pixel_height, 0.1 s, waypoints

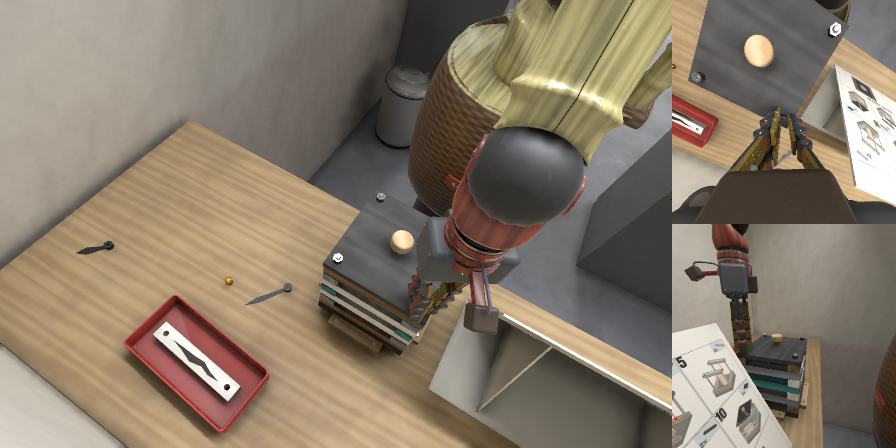R 167 501 205, 0 100 1, 100 0 -1, 12. Base. Camera 695, 7 83 55, 100 -8 0

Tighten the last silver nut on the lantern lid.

R425302193499514500507 B500500500
